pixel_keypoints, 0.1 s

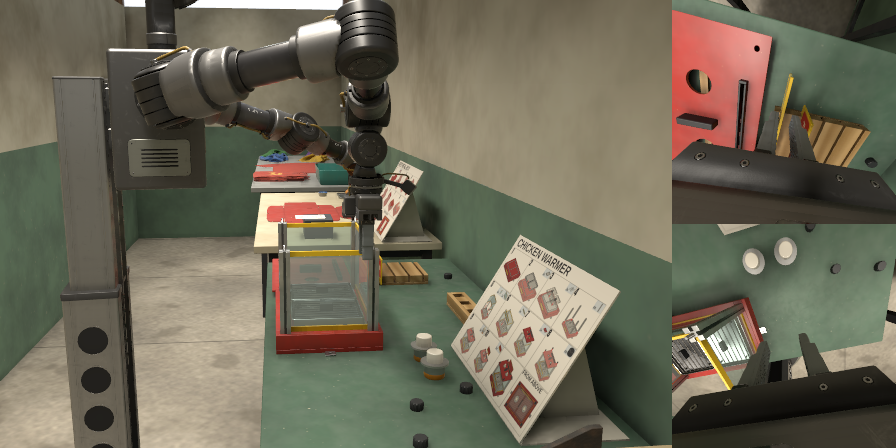R 61 55 1266, 0 98 20, 10 20 -98, 41. L 75 47 2076, -2 98 19, 100 0 10, 16. Base. Camera 566, 0 -98 -20

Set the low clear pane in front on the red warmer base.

R529452500526533500531544500 L522468497527520498516521498 B500500500
